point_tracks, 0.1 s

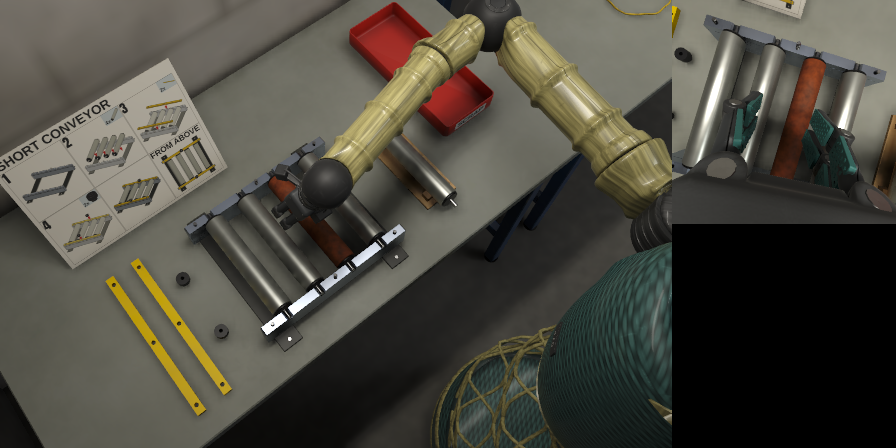R -82 -33 1345, -29 16 94, 77 -55 33, 64. Base. Camera 1371, -1 -41 -91
0: (310.0, 195.7, 1.232)
1: (279.1, 218.1, 1.331)
2: (311.1, 196.2, 1.359)
base: (0.000, 0.000, 0.000)

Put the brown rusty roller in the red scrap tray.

0: (318.4, 191.5, 1.238)
1: (289.4, 211.8, 1.342)
2: (321.4, 189.5, 1.365)
